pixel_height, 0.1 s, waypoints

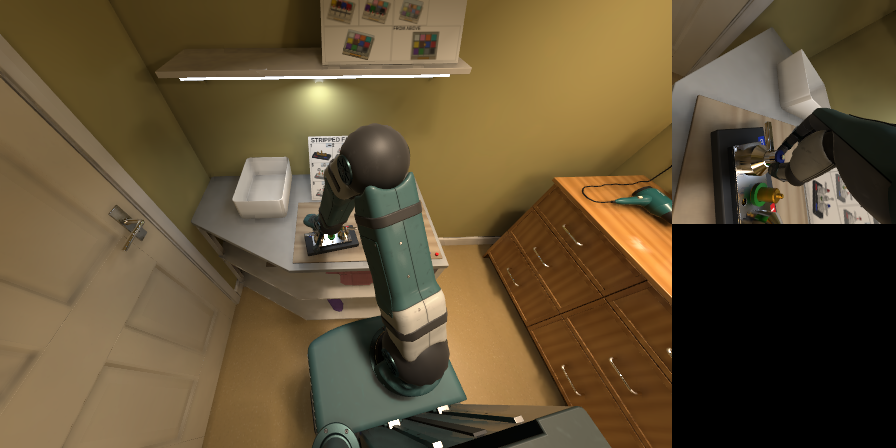R -68 711 528, 21 94 25, -76 -1 65, 6, tips 15 32 124, 15 62 125, 7 44 73. Base. Head -12 52. Camera 821, 0 78 62, 100 0 0

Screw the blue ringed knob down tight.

R318230109471580555494t502512497i502489496m500500496 B500500500
